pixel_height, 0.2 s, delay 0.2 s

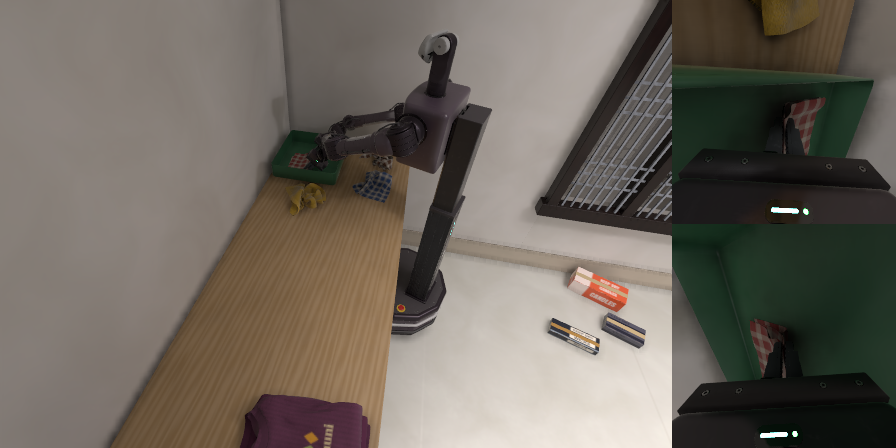R -106 1114 1686, -68 74 4, 72 67 -16, 4. L -138 1115 1540, -65 74 14, -73 -67 16, 4. Base. Camera 1145, 2 70 71, 100 -2 0

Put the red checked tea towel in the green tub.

R312153032500500500496 L305168031500500500499 B500500500
